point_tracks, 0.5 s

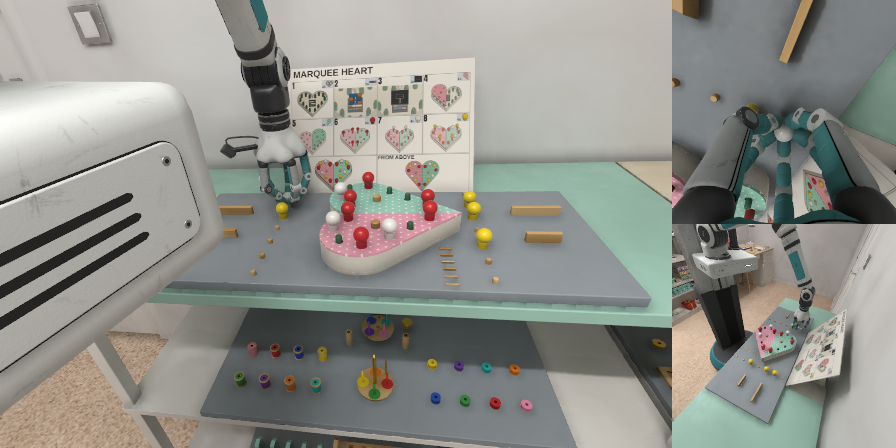R -105 -60 759, 8 85 52, 62 -45 64, 18, tips 0 -16 145, 15 -5 145, 11 13 145, -10 14 146, -16 -4 145. Base. Camera 1179, -8 -85 -52
0: (277.2, 140.6, 0.697)
1: (280.0, 198.5, 0.747)
2: (292.5, 191.5, 0.771)
3: (0.000, -0.016, 0.145)
4: (0.015, -0.005, 0.145)
5: (0.011, 0.013, 0.145)
6: (-0.010, 0.014, 0.146)
7: (-0.016, -0.004, 0.145)
base: (0.000, 0.000, 0.000)

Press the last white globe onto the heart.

0: (280.1, 115.2, 0.669)
1: (283.4, 176.9, 0.720)
2: (295.2, 170.8, 0.742)
3: (0.000, 0.009, 0.127)
4: (-0.019, 0.007, 0.116)
5: (-0.011, -0.015, 0.117)
6: (0.012, -0.015, 0.117)
7: (0.019, 0.005, 0.117)
